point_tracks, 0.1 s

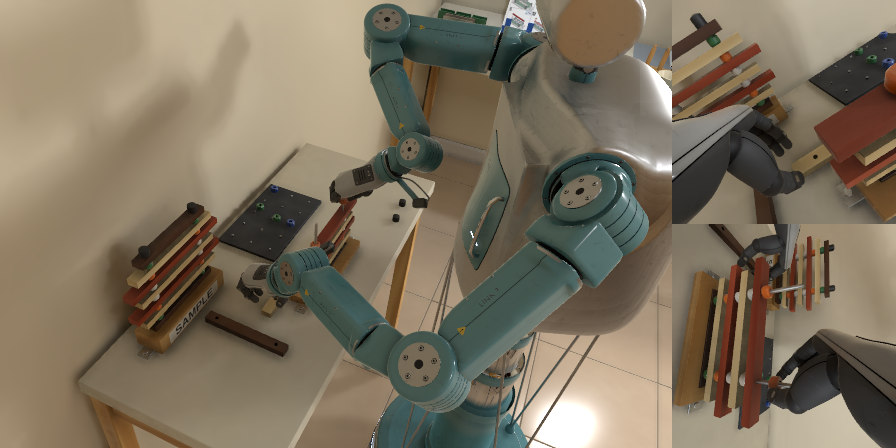R 17 -56 1189, -21 24 95, -96 14 -25, 6, tips 15 32 124, 16 62 126, 6 43 67. L -135 148 1113, 3 60 80, 91 31 -27, 34, tips 15 -22 124, 22 -72 126, 4 -71 125. Camera 892, 6 -76 -65
0: (356.9, 179.0, 1.075)
1: (348.7, 196.0, 1.192)
2: (337.1, 197.5, 1.186)
3: (0.015, 0.032, 0.124)
4: (0.016, 0.062, 0.126)
5: (0.006, 0.043, 0.067)
10: (258.8, 264.4, 1.017)
11: (279.2, 301.8, 1.106)
12: (255.6, 292.3, 1.120)
13: (0.015, -0.022, 0.124)
14: (0.022, -0.072, 0.126)
15: (0.004, -0.071, 0.125)

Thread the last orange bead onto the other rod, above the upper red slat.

0: (356.1, 186.8, 1.088)
1: (347.7, 203.0, 1.204)
2: (336.8, 204.5, 1.198)
3: (0.016, 0.032, 0.124)
4: (0.016, 0.062, 0.127)
5: (0.006, 0.044, 0.068)
10: (258.9, 264.4, 1.017)
11: (279.3, 301.7, 1.105)
12: (255.6, 292.2, 1.120)
14: (0.021, -0.071, 0.126)
